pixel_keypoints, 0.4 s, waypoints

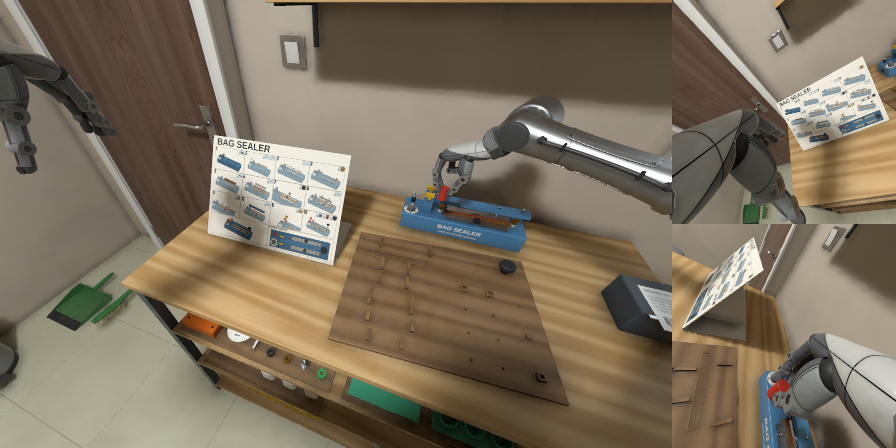R 285 -91 683, -4 76 65, -62 -53 58, 11, tips 16 37 134, 26 65 135, 6 64 135, -11 47 60. L -373 -114 371, 0 76 65, -6 64 -76, 104, tips 9 10 133, 25 -112 135, 6 -113 135, -11 -113 131. Base. Camera 567, 0 -76 -65

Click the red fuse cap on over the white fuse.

R601365624592427617588421609t501526490i497484494m499487494r500500500 L167224500195409500268355500 B500500500
